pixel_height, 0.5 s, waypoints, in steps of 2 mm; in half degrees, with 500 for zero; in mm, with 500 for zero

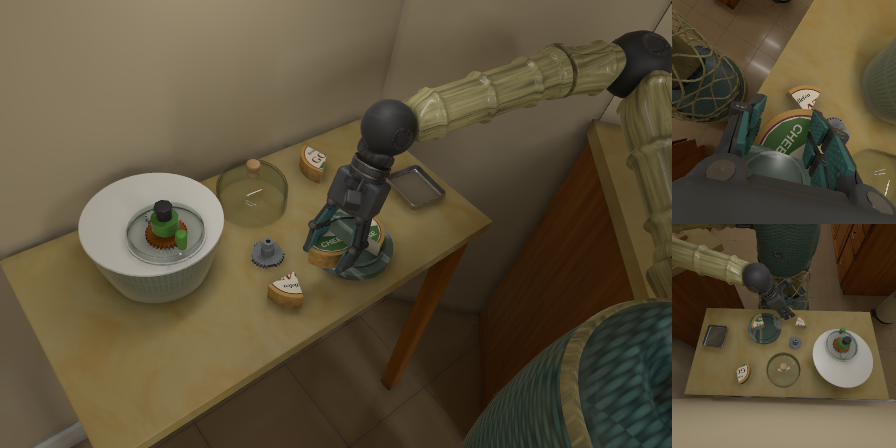R 90 692 581, -26 90 -34, -81 -1 59, 55. Camera 1621, 10 73 68, 99 -14 0

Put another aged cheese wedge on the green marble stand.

R368233460500478499496
